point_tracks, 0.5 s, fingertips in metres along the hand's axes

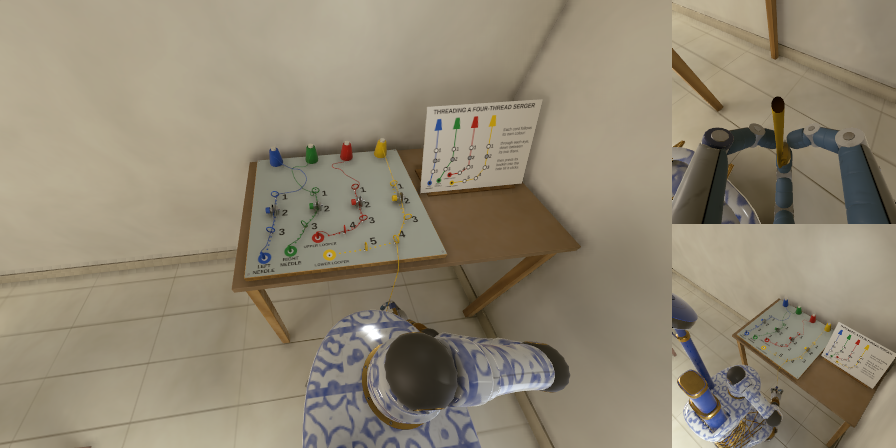R 185 368 1027, -52 -9 85, 85 -2 53, 8, tips 0 -11 132, 10 6 132, -11 7 132. Base. Head -6 51. Camera 1427, 0 -62 -78
0: (399.9, 322.3, 0.925)
1: (376.1, 310.5, 1.019)
2: (381.2, 309.1, 1.034)
3 thumb: (0.000, -0.011, 0.132)
4 index: (0.010, 0.006, 0.132)
5 middle: (-0.011, 0.007, 0.132)
base: (0.000, 0.000, 0.000)
head: (-0.113, 0.897)

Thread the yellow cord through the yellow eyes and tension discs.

0: (400.2, 321.9, 0.922)
1: (376.5, 310.1, 1.017)
2: (381.1, 308.9, 1.030)
3 thumb: (0.000, -0.011, 0.131)
4 index: (0.009, 0.006, 0.132)
5 middle: (-0.009, 0.006, 0.131)
head: (-0.111, 0.897)
